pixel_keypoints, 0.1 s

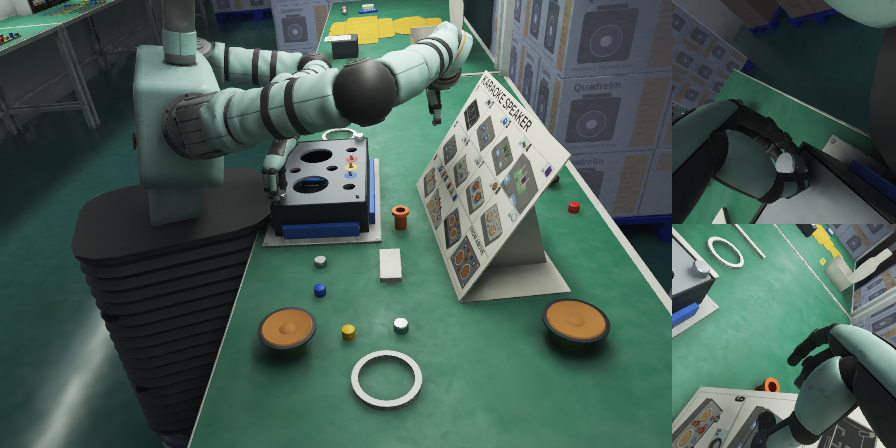R 211 -226 1105, 9 83 55, 6 -55 83, 35, tips 12 7 93, 13 72 94, 5 37 62. L -117 -61 1055, 11 85 51, 31 -52 79, 17, tips 12 -24 104, 19 -52 105, 3 -54 104. Base. Camera 612, -9 -83 -54

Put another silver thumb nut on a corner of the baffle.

R597260500597351500595336500t500500500i500500500m500500500 L432374499445450494441458506t502486496i498509497m501505498 B500500500
